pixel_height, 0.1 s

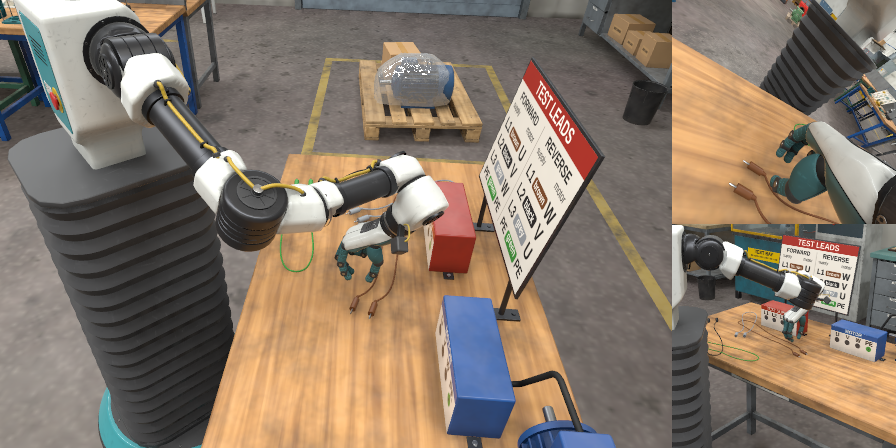R 64 701 747, 0 100 1, -95 0 31, 26, tips 15 26 125, 24 67 125, 6 67 125, -10 40 66, -22 39 59. Base. Camera 780, 1 61 79, 100 -2 0

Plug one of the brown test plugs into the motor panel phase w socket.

R355285053499501500501t500500500i500500500m500500500r500500500l500500500 B500500500
